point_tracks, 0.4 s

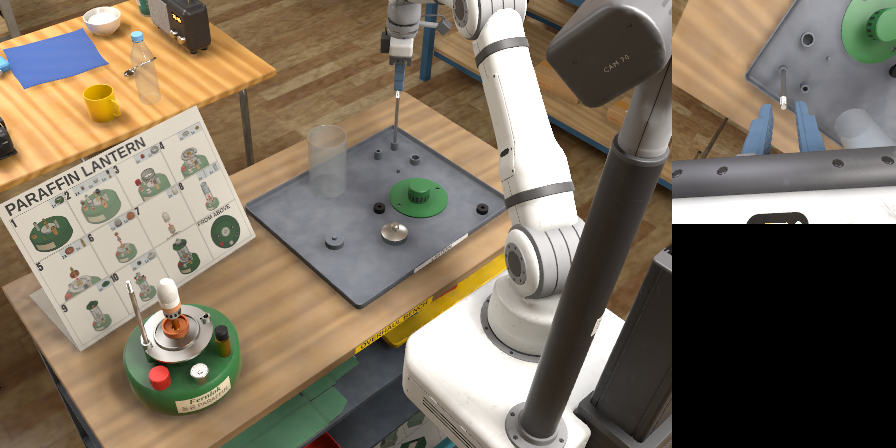R 141 -320 1602, 0 72 69, -11 69 -72, 22. Base. Camera 1074, 0 -72 -69
0: (401.5, 31.7, 1.519)
1: (398.5, 75.3, 1.617)
2: (397.7, 85.5, 1.587)
base: (0.000, 0.000, 0.000)

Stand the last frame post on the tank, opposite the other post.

0: (399.8, 59.2, 1.567)
1: (397.0, 99.9, 1.664)
2: (396.2, 110.3, 1.634)
